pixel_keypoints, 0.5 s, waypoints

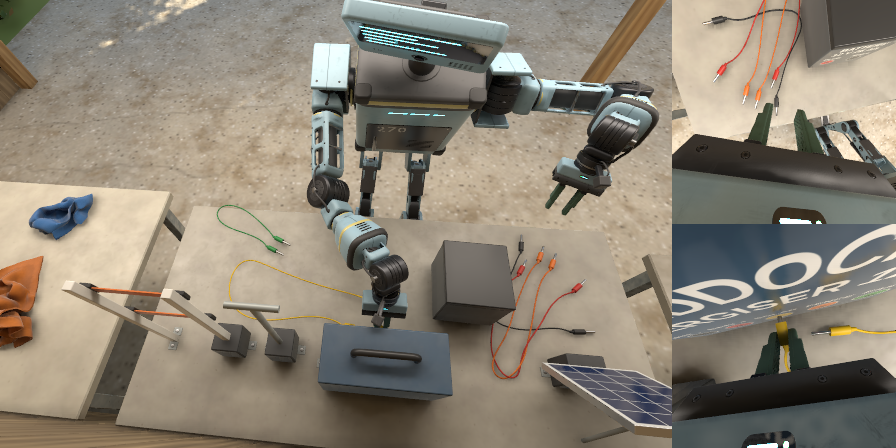R 122 283 924, -1 81 59, -99 -7 8, 13. L 586 -46 895, -16 74 66, -87 -41 26, 31. Base. Camera 997, -2 -50 -86

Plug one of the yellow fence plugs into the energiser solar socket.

R548613496547659496539658494 L748417499709468500729480500 B500500500
